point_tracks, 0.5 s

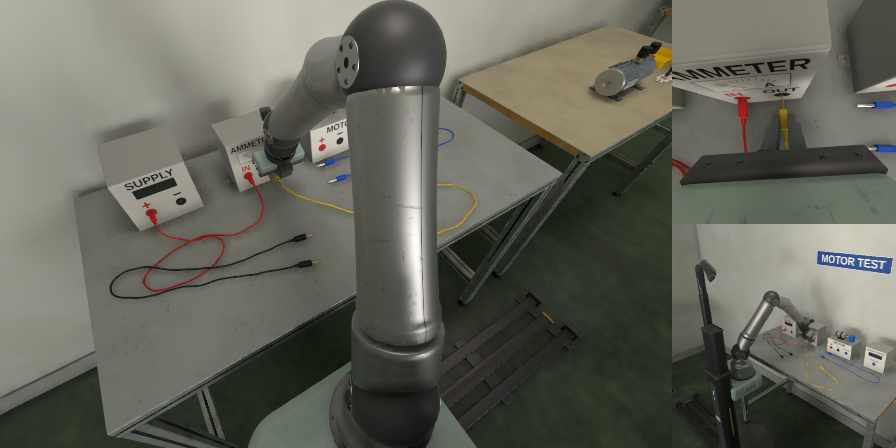R -157 -130 838, -25 25 94, 85 -41 33, 11. Base. Camera 1474, 0 -63 -78
0: (278.1, 151.5, 0.726)
1: (268.9, 174.8, 0.833)
2: (279.7, 170.6, 0.843)
base: (0.000, 0.000, 0.000)

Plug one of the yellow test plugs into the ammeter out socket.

0: (273.8, 146.8, 0.738)
1: (267.0, 169.4, 0.847)
2: (274.0, 166.7, 0.854)
